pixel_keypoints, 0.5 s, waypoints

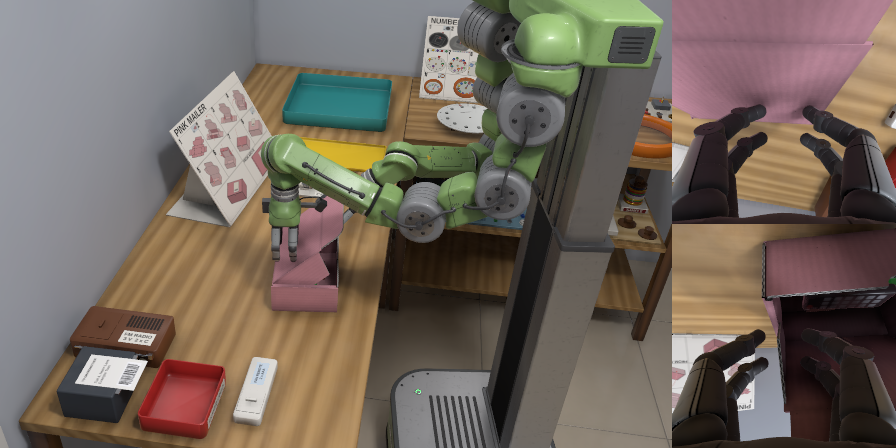R -39 -15 1707, -76 53 37, -4 53 -84, 40, tips 18 -28 147, 18 28 146, -18 28 146, -18 -27 146. L -114 55 1563, -3 79 62, -1 62 -79, 40, tips 19 28 146, 18 -28 146, -18 -28 146, -18 28 146. Base. Camera 1070, 3 -82 -57

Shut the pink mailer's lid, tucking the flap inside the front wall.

R534428498497460498497479499t500499500i500500500m500500500r500501500 L448472500448546502450524499t500500501i500500500m500499500r500501500 B500500500
